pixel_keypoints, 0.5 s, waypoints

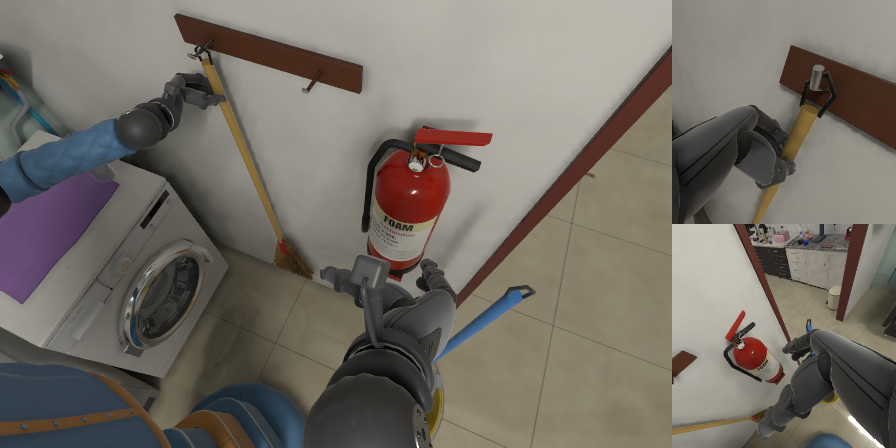R 51 58 434, -34 -29 89, 93 6 37, 96, tips 17 -13 122, 29 106 124, 6 107 125, -18 107 121. L -264 -288 874, 70 -15 69, 54 75 -39, 14, tips 17 -32 122, 25 -63 124, 6 -61 124, -14 -58 121. Camera 1944, -2 -45 -89

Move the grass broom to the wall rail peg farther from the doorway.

R609667499496577499589578499 L327299504383311507379303501t507467484i498522490m500512495r500500500
